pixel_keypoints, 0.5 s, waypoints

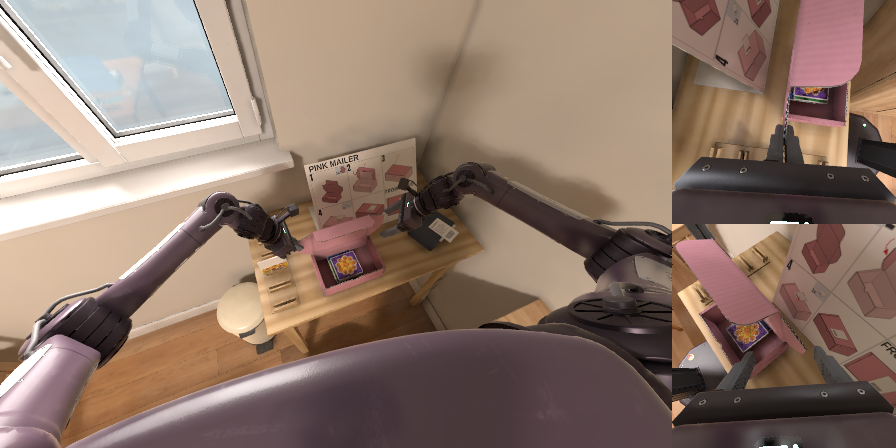R 162 -6 757, -56 35 75, 25 -79 56, 84. L -116 69 738, 41 35 84, 41 75 -52, 2. Base. Head -14 55. Camera 793, 0 -57 -82

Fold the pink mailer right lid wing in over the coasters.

R571478534541512546543488515 L439515505463536508462531501 B500500500
